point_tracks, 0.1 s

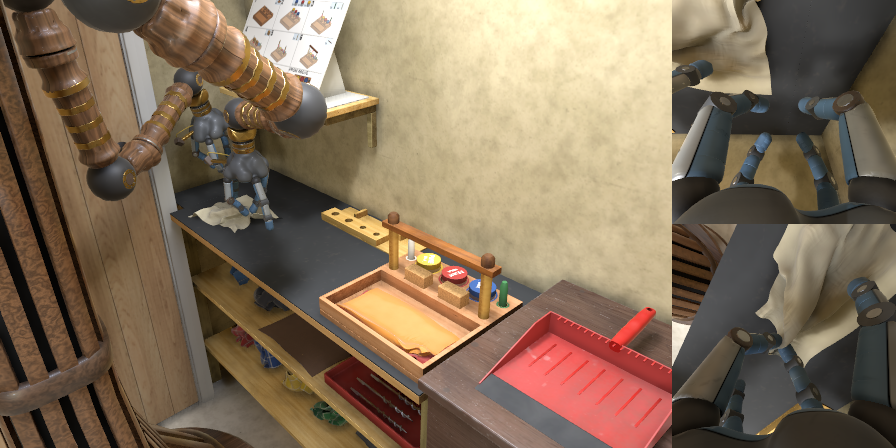R -243 -43 1591, 3 87 49, 84 -29 46, 0, tips 0 -17 178, 116 0 177, 0 2 178, -115 0 177. L -349 -201 1757, 24 73 64, -97 20 15, 64, tips 0 42 179, 42 0 179, 0 -42 179, -42 0 179. Base. Camera 1531, -5 -89 -46
0: (245.6, 169.5, 1.532)
1: (247.0, 209.0, 1.587)
2: (253.4, 207.0, 1.596)
3: (0.000, -0.017, 0.178)
4: (0.116, 0.000, 0.177)
5: (0.000, 0.002, 0.178)
6: (-0.115, 0.000, 0.177)
10: (209.8, 127.7, 1.680)
11: (212.0, 162.3, 1.763)
12: (237.2, 156.7, 1.751)
13: (0.000, 0.042, 0.179)
14: (0.042, 0.000, 0.179)
15: (0.000, -0.042, 0.179)
16: (-0.042, 0.000, 0.179)
base: (0.000, 0.000, 0.000)

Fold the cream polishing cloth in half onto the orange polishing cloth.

0: (249.0, 171.5, 1.520)
1: (250.3, 211.3, 1.574)
2: (256.7, 209.3, 1.583)
3: (0.000, -0.006, 0.171)
4: (0.116, 0.000, 0.176)
5: (0.000, -0.016, 0.166)
6: (-0.116, 0.000, 0.177)
10: (209.8, 127.8, 1.680)
11: (211.9, 162.4, 1.763)
12: (237.2, 156.7, 1.751)
16: (-0.043, 0.000, 0.179)
